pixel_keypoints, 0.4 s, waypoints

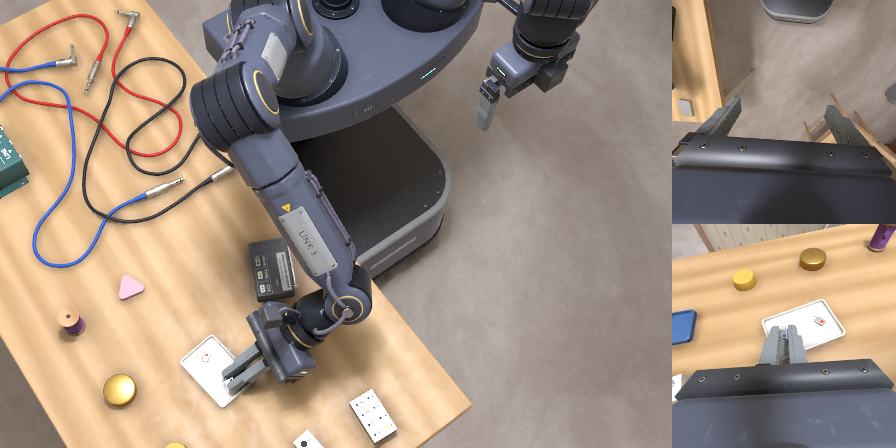R -151 227 1293, -75 58 32, -45 -80 39, 10. L 247 -170 1188, -3 45 89, 80 -52 29, 110. Camera 1280, 3 -45 -89

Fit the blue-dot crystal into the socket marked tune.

R446634458399712476393694473 L699230500713279500643347500
